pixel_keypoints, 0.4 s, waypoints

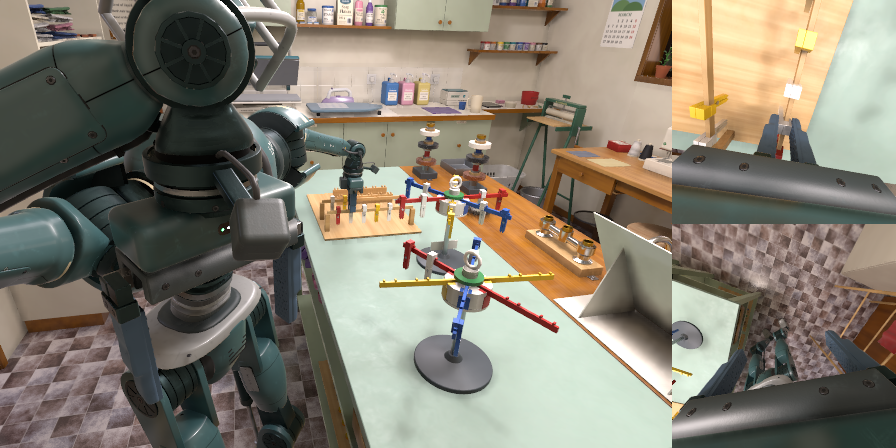R -86 89 318, -3 90 44, -70 30 -65, 110. L 56 -58 1451, -2 90 44, 20 43 -88, 16. Base. Camera 1511, 3 -90 -44

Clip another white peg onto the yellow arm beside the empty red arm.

L518389472517442477516439468 B500500500
